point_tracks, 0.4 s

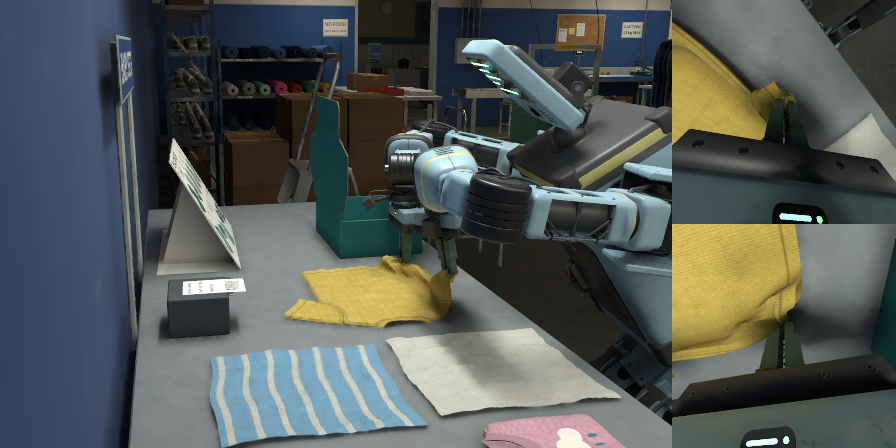R 162 75 1666, 3 96 27, -23 -25 94, 4. L 232 87 1467, 18 95 27, 67 8 -74, 4. Base. Camera 515, 0 -97 -24
0: (404.4, 205.3, 1.634)
1: (406.2, 256.9, 1.655)
2: (402.9, 253.9, 1.678)
10: (439.5, 209.8, 1.435)
11: (452.8, 266.2, 1.458)
12: (443.5, 264.8, 1.476)
base: (0.000, 0.000, 0.000)

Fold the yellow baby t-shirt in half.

0: (399.1, 202.7, 1.627)
1: (401.4, 254.4, 1.650)
2: (397.9, 250.9, 1.674)
10: (420.0, 206.1, 1.424)
11: (438.1, 261.6, 1.448)
12: (428.3, 260.6, 1.468)
